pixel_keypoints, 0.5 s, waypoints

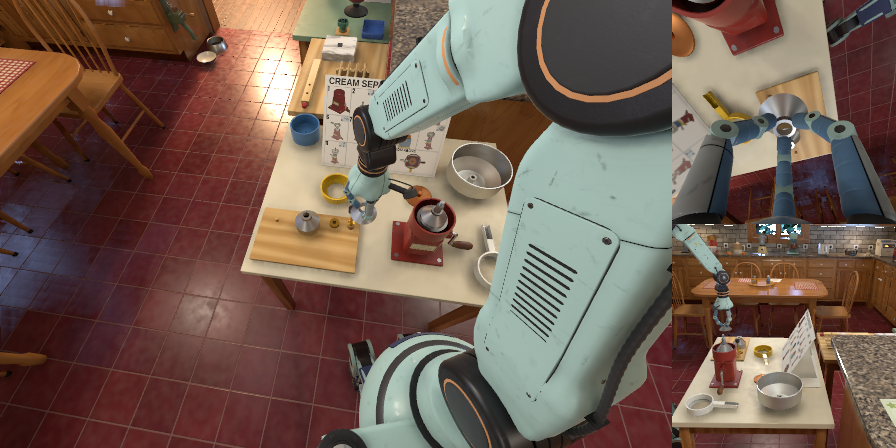R 70 -43 665, -1 48 88, -84 47 -27, 21, tips 0 -18 146, 16 10 146, -16 9 147. Base. Camera 795, 0 -47 -88

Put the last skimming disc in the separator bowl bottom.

R617388381601441398591449403t500511494i486491492m516491491
